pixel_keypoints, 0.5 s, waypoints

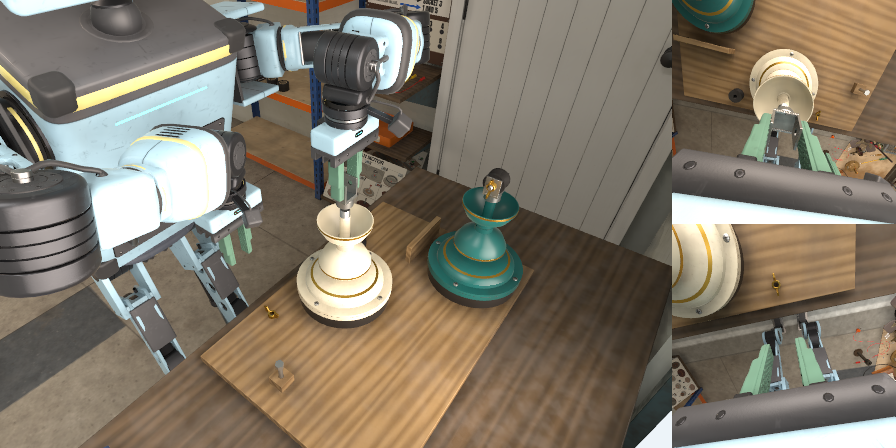R -179 51 811, 1 76 65, -61 52 -60, 29. L 15 -62 735, 0 76 65, -62 51 -59, 33. Base. Camera 1529, -1 -76 -65

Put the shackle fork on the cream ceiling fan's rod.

R391461500412528500392550500 L509360518505459530513450503
